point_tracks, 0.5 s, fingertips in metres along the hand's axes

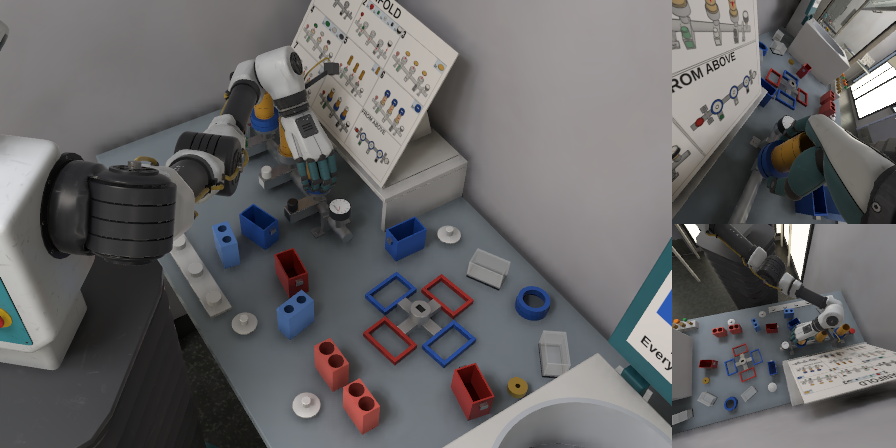R -36 -98 1539, 0 67 74, 52 63 -58, 53, tips 15 12 124, 22 80 125, 4 80 126, -12 74 122, -28 75 109. Base. Camera 1186, 0 -67 -74
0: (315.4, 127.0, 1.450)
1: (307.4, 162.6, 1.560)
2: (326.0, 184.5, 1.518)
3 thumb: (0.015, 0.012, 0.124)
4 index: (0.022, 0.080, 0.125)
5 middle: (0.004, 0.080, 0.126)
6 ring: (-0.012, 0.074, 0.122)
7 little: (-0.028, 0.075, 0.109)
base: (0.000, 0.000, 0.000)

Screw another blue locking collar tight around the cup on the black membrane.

0: (314.9, 126.6, 1.449)
1: (301.2, 164.2, 1.555)
2: (331.1, 181.9, 1.521)
3 thumb: (0.015, 0.008, 0.124)
4 index: (0.021, 0.083, 0.125)
5 middle: (0.004, 0.084, 0.126)
6 ring: (-0.012, 0.078, 0.122)
7 little: (-0.028, 0.079, 0.109)
